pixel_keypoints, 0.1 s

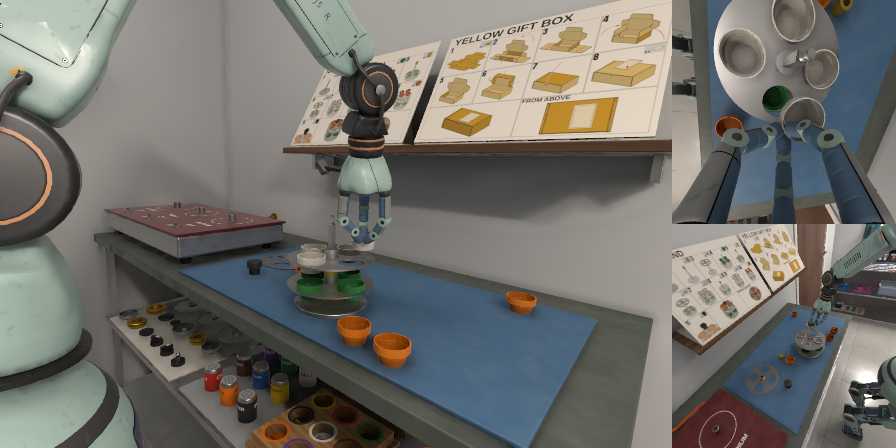R 49 20 651, 0 91 42, 90 -18 39, 1, tips 0 -8 146, 8 5 147, -7 4 146. Base. Camera 291, 2 -99 -17

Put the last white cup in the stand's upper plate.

R517428489512525491520523488t500505498i489494493m509499495 B500500500
